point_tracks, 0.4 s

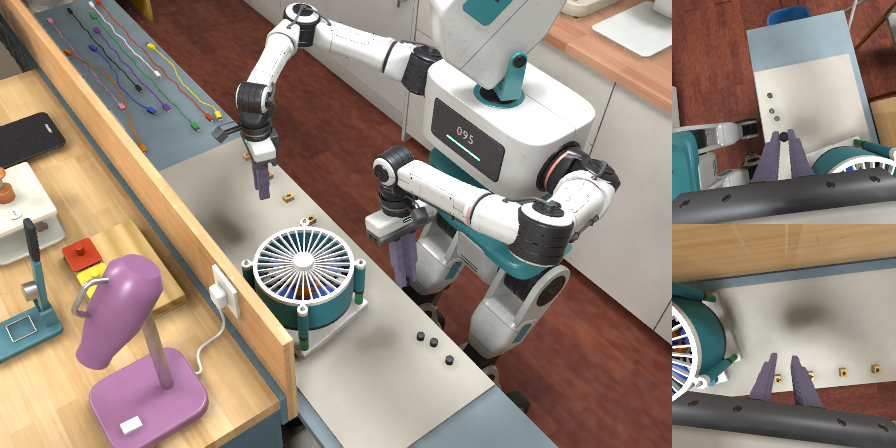R -173 -81 1614, 0 69 72, -36 -67 65, 26. L 141 106 1394, 14 82 56, -83 40 -38, 15. Base. Camera 1272, 1 -69 -72
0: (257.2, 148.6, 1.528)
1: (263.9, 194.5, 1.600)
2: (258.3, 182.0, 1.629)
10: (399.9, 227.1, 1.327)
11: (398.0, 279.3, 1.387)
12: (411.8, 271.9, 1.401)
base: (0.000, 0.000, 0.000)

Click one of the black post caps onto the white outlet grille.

0: (251.5, 150.3, 1.588)
1: (260.5, 193.4, 1.663)
2: (250.2, 183.1, 1.687)
10: (361.4, 201.0, 1.348)
11: (364.0, 252.0, 1.411)
12: (371.8, 247.9, 1.419)
